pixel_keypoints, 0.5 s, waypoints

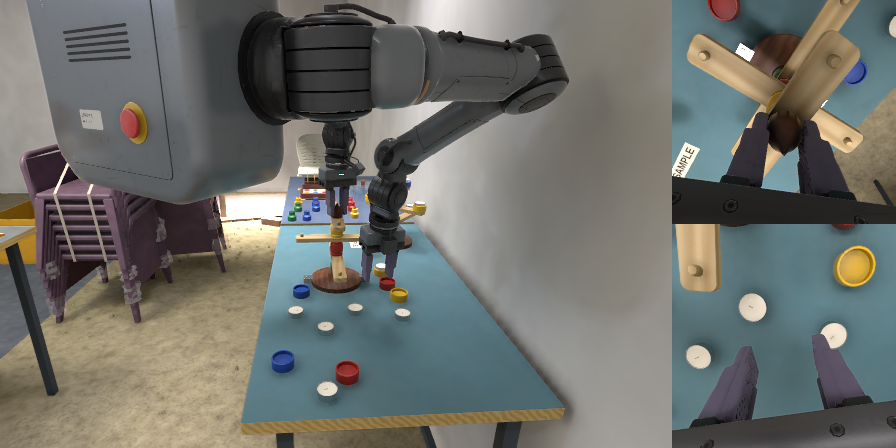R 100 118 929, -6 89 45, 95 -9 31, 50. L 3 -38 1081, -1 94 33, -90 14 -42, 29. Base. Camera 1336, 1 -95 -33

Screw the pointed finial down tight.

R546505500 L501415500490480497510476502 B500500500
